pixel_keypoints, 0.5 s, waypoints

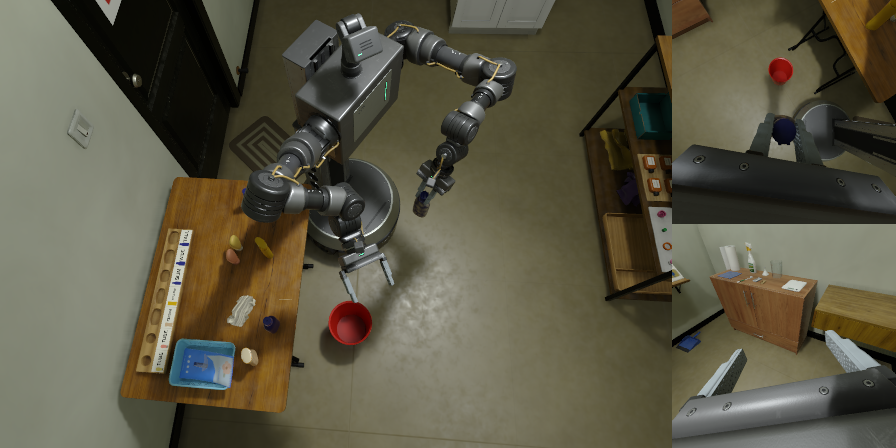R 103 186 1226, 37 93 1, -88 36 -32, 110. L 290 -89 1440, -26 61 75, -67 -67 31, 28. Base. Camera 2344, -5 -37 -93

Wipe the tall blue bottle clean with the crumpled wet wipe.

R519538500 L601421500582454499590464501 B512500494
